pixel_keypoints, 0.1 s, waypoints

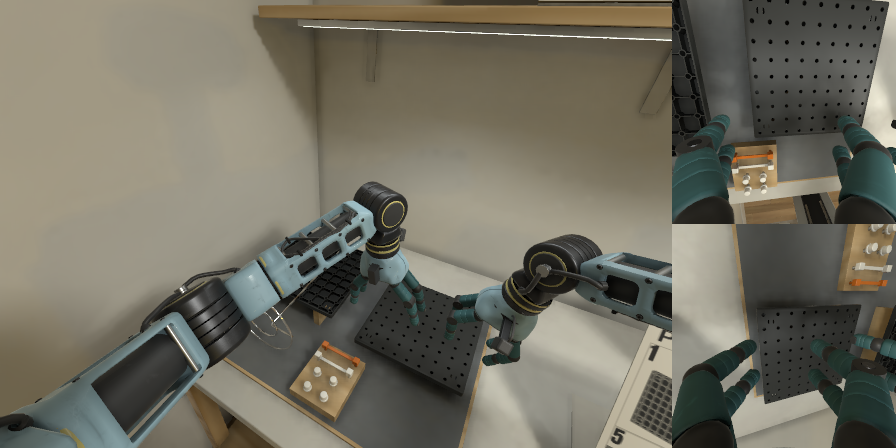R 238 200 564, -23 68 69, -83 -52 23, 55, tips 19 -36 131, 19 35 131, -19 35 131, -19 -35 131. L 100 154 638, 14 83 54, 84 19 -50, 112, tips 19 64 131, 19 -64 131, -19 -64 131, -19 64 131. Base. Head 21 34. Camera 1484, 0 -82 -57

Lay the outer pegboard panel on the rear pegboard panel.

R671630525651697523612659522t500500500i500500500m500500500r500500500 L545557519580641518520610517t500501500i500500500m500500500r500500500 B500501500 E495502
